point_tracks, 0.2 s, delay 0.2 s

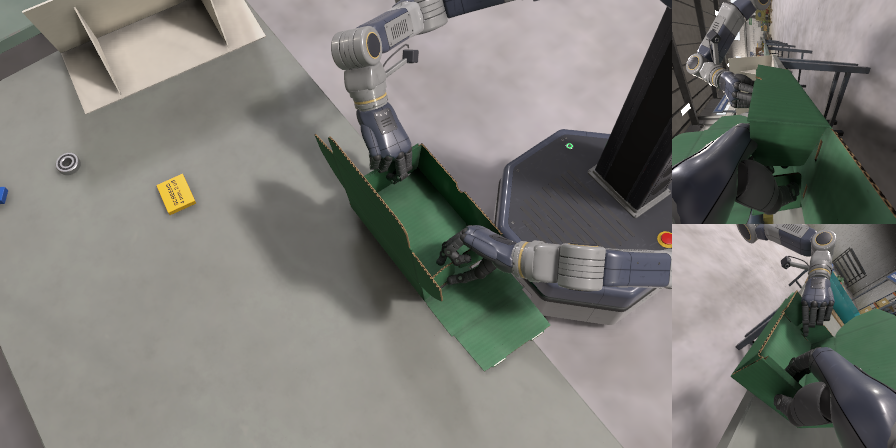R 97 -104 1336, -6 58 82, 54 71 -46, 3, tips 16 45 123, 23 63 123, 8 63 123, -10 43 55, -22 42 51. L 196 78 1250, -66 53 53, 45 85 -28, 11, tips 15 -29 125, 15 -65 125, 6 -44 74, -10 -40 66, -21 -39 60. Base. Camera 1989, -8 -46 -88
0: (395.1, 122.5, 1.238)
1: (383.5, 162.9, 1.341)
2: (390.5, 171.1, 1.331)
3: (0.016, 0.045, 0.123)
4: (0.023, 0.063, 0.123)
5: (0.008, 0.063, 0.123)
6: (-0.010, 0.043, 0.055)
7: (-0.022, 0.042, 0.051)
10: (501.5, 231.8, 1.186)
11: (452.0, 275.5, 1.246)
12: (443.3, 260.4, 1.254)
13: (0.015, -0.029, 0.125)
14: (0.015, -0.065, 0.125)
15: (0.006, -0.044, 0.074)
16: (-0.010, -0.040, 0.066)
17: (-0.021, -0.039, 0.060)
base: (0.000, 0.000, 0.000)

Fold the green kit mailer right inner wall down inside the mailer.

0: (396.5, 129.4, 1.252)
1: (384.7, 168.8, 1.355)
2: (390.8, 176.0, 1.346)
3: (0.021, 0.082, 0.100)
4: (0.021, 0.048, 0.118)
5: (0.005, 0.047, 0.116)
6: (-0.010, 0.043, 0.056)
7: (-0.021, 0.041, 0.052)
10: (501.7, 231.9, 1.187)
11: (451.9, 275.4, 1.246)
12: (443.3, 260.5, 1.255)
13: (0.015, -0.030, 0.124)
14: (0.015, -0.066, 0.125)
15: (0.007, -0.043, 0.075)
17: (-0.021, -0.040, 0.059)
